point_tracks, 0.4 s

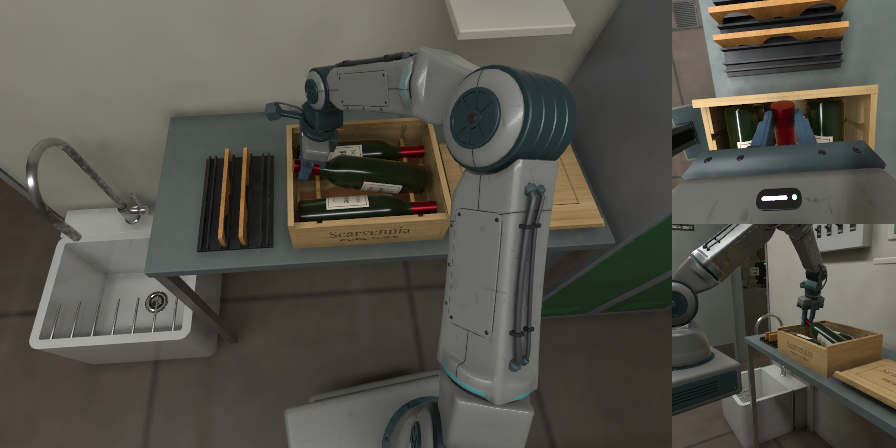R -69 -121 862, -27 48 84, -7 -88 48, 28. Base. Camera 824, -1 -47 -88
0: (315.7, 128.6, 0.762)
1: (303.1, 175.6, 0.851)
2: (302.4, 157.2, 0.874)
base: (0.000, 0.000, 0.000)

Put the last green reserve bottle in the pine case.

0: (315.1, 133.6, 0.774)
1: (306.5, 174.2, 0.871)
2: (306.2, 166.7, 0.881)
